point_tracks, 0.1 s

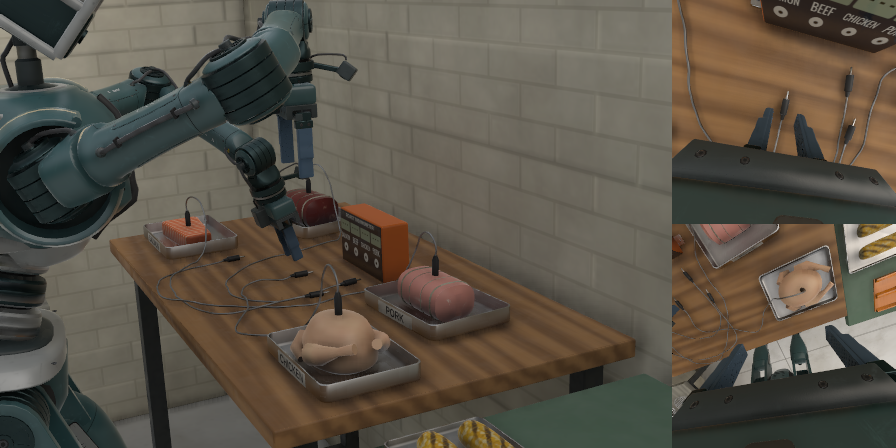R -60 -94 1425, 5 96 26, 27 24 -93, 110. L -86 54 1869, 32 87 37, 41 22 -89, 31. Base. Camera 1446, -5 -96 -26
0: (290.4, 81.4, 1.394)
1: (285.7, 153.5, 1.486)
2: (305.9, 169.0, 1.365)
10: (270.7, 196.9, 1.825)
11: (296.4, 253.5, 1.847)
12: (287.0, 247.2, 1.892)
base: (0.000, 0.000, 0.000)

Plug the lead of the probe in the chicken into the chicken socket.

10: (271.4, 199.0, 1.827)
11: (297.1, 255.5, 1.849)
12: (287.7, 249.1, 1.893)
